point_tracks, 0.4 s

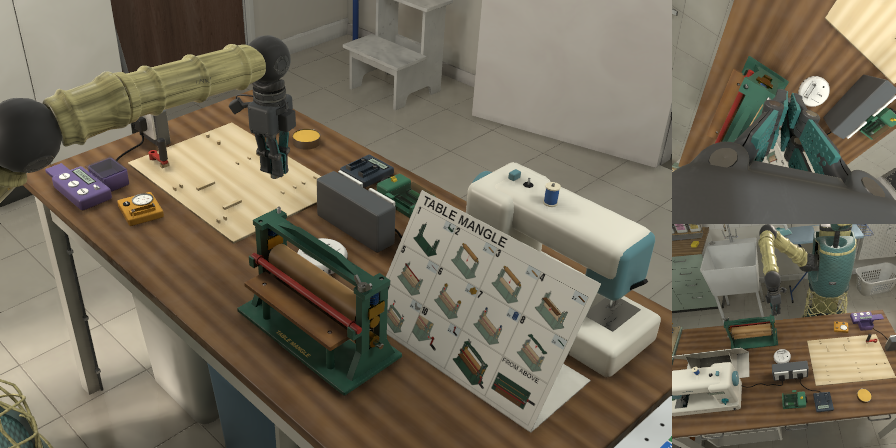R -126 -120 1741, 1 82 57, 53 -49 69, 4. Base. Camera 1204, -1 -82 -57
0: (269.8, 110.8, 1.673)
1: (269.6, 166.4, 1.733)
2: (276.5, 161.2, 1.749)
base: (0.000, 0.000, 0.000)

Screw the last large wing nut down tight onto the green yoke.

0: (273.7, 133.7, 1.665)
1: (274.0, 188.4, 1.727)
2: (279.7, 183.9, 1.741)
